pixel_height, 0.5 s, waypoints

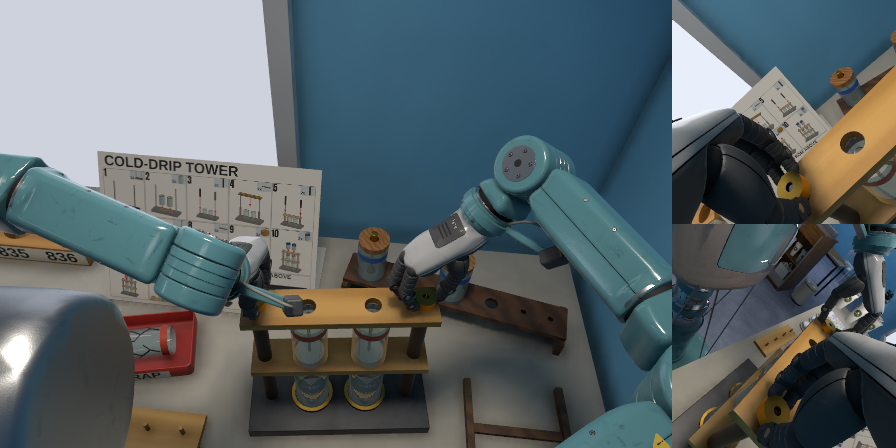R 125 587 414, 0 100 0, -99 0 -17, 22, tips 14 27 124, 24 64 125, 6 64 125. L -104 587 408, 0 100 0, -4 0 -100, 22, tips 16 -28 124, 24 -65 124, 6 -65 124. Base. Camera 894, 1 73 68, 100 -1 0

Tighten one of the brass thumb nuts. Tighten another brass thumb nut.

R424295307500622500486t503506499i499499500m500500500 L254298307499622500485t502477492i499508498m500510496 B500500500
